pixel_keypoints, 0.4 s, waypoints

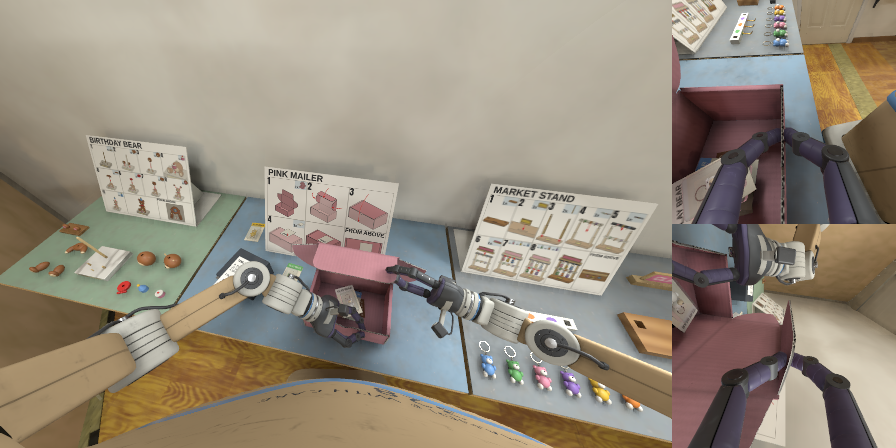R 127 113 515, -90 -34 26, -2 -57 -82, 0, tips 0 -3 145, 0 10 146. L 62 275 573, 75 53 39, -20 75 -63, 0, tips 0 6 145, 0 -8 146. Base. Camera 692, 0 -64 -77

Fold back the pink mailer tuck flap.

R611597465554571478556562487t500510495i500482490 L487632500t500489494i500517490 B500500500
